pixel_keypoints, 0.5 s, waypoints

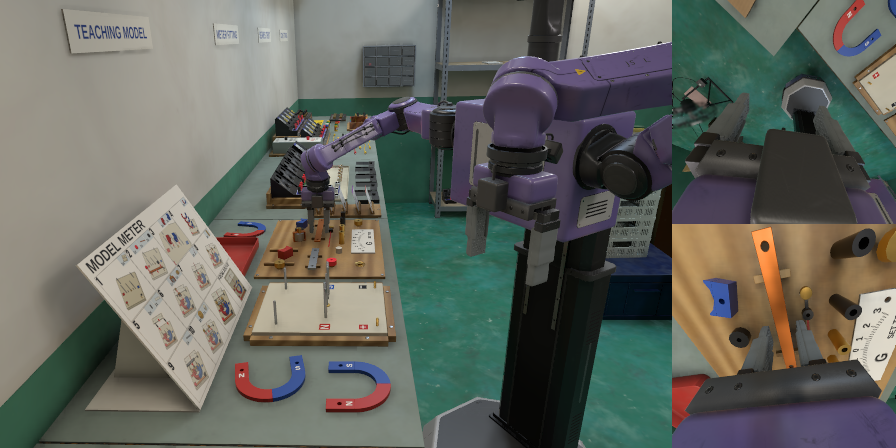R -51 12 1492, 2 94 35, 100 0 -5, 34. L 224 47 657, 2 94 35, -49 -30 82, 94. Base. Camera 558, -2 -94 -35

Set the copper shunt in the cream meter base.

R481447500478504500485504501 L676420499 B500500500
